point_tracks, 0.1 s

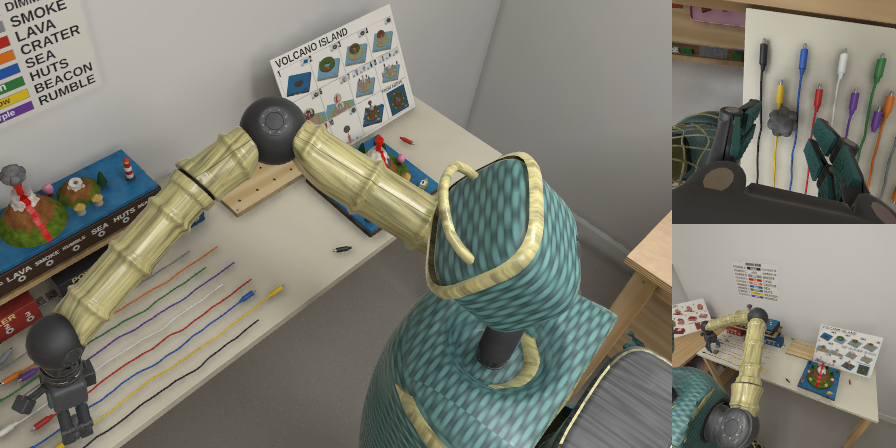R -478 344 1164, -19 70 69, -54 -66 52, 68. Base. Camera 1204, 6 -65 -76
0: (62.3, 378.7, 1.082)
1: (77.0, 434.7, 1.141)
2: (60.9, 394.6, 1.187)
base: (0.000, 0.000, 0.000)

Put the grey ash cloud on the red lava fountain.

0: (63.5, 379.1, 1.086)
1: (78.1, 434.9, 1.146)
2: (62.0, 395.0, 1.191)
